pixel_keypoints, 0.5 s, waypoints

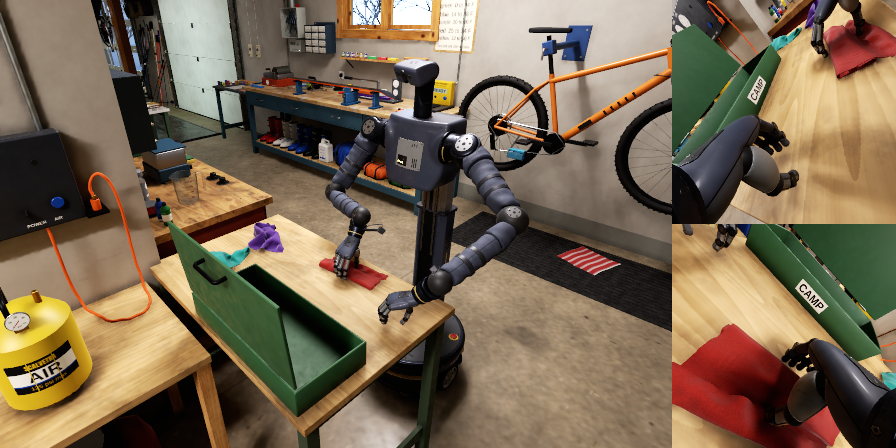R 56 186 1594, 1 89 45, -57 37 -73, 74, tips 15 2 124, 21 91 125, 4 91 125, -12 92 121, -27 90 109. L 191 310 1324, -11 86 50, 95 24 -20, 38, tips 15 -20 124, 21 -73 125, 4 -73 125, -13 -74 121, -28 -76 110. Base. Camera 926, -2 -89 -46

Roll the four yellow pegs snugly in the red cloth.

R513531501t500501500i500500500m500500500r500500500l499503499 Lt500500500i500499500m500500500r500499500l500500500 B500500500
